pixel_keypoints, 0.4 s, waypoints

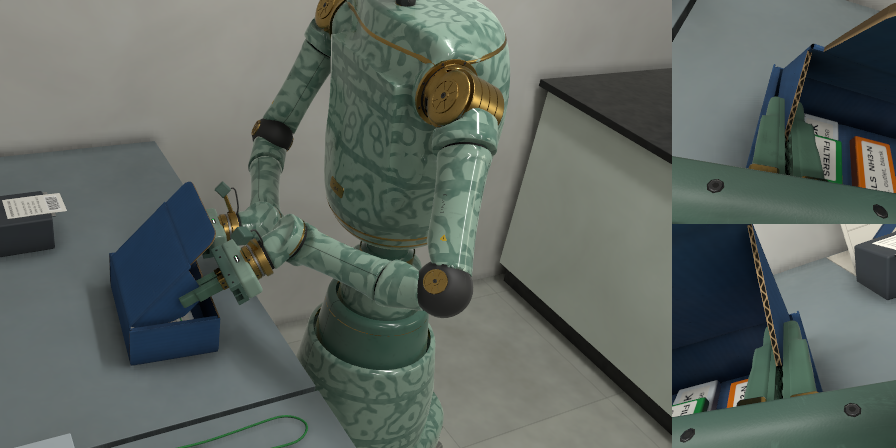R -340 31 1480, -95 15 -29, -32 -49 81, 2. L -256 126 1316, -87 47 -13, -41 -56 72, 2. Base. Camera 945, 12 -84 -52

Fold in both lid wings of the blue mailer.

R385509500325527502323520498 L412557501347594510354621494 B500500500
